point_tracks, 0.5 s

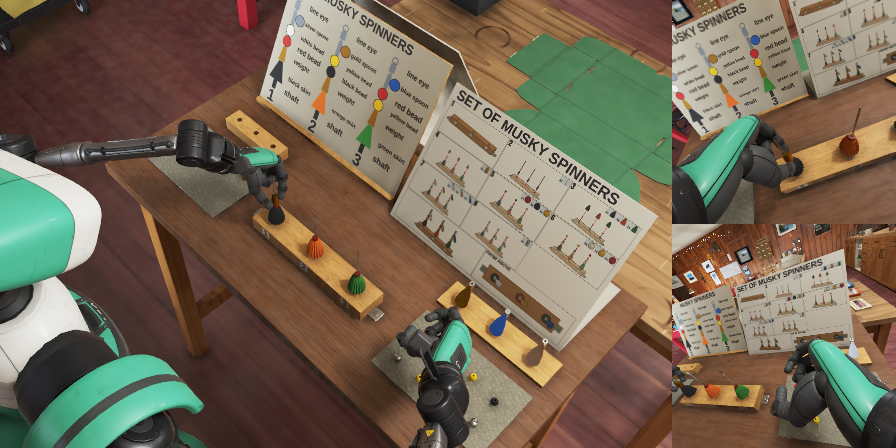R 129 157 1170, -47 -19 86, 81 -47 35, 11, tips 18 28 106, 18 65 107, 6 43 74, -10 40 66, -22 39 60. L -118 -48 1394, 22 74 64, -66 59 -46, 6, tips 15 -33 125, 16 -64 125, 7 -44 68, -10 -42 60, -22 -40 54. Base. Camera 1181, 1 -60 -80
0: (463.3, 346.8, 1.066)
1: (408.4, 326.9, 1.164)
2: (423.7, 316.8, 1.175)
3: (0.018, 0.028, 0.106)
4: (0.018, 0.065, 0.107)
5: (0.006, 0.043, 0.074)
6: (-0.010, 0.040, 0.066)
7: (-0.022, 0.039, 0.060)
10: (254.4, 146.4, 1.317)
11: (267.7, 201.4, 1.388)
12: (277.5, 193.3, 1.400)
13: (0.015, -0.033, 0.125)
14: (0.016, -0.064, 0.125)
15: (0.007, -0.044, 0.068)
16: (-0.010, -0.042, 0.060)
17: (-0.022, -0.040, 0.054)
base: (0.000, 0.000, 0.000)

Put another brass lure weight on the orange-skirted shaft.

0: (463.3, 346.8, 1.066)
1: (408.5, 326.8, 1.164)
2: (423.6, 316.8, 1.175)
4: (0.018, 0.064, 0.108)
5: (0.006, 0.043, 0.075)
6: (-0.010, 0.040, 0.067)
7: (-0.021, 0.039, 0.060)
10: (254.4, 146.3, 1.317)
11: (266.3, 202.6, 1.386)
12: (279.0, 192.1, 1.401)
13: (0.015, -0.026, 0.125)
14: (0.015, -0.068, 0.125)
15: (0.006, -0.043, 0.074)
16: (-0.010, -0.040, 0.065)
17: (-0.021, -0.040, 0.058)
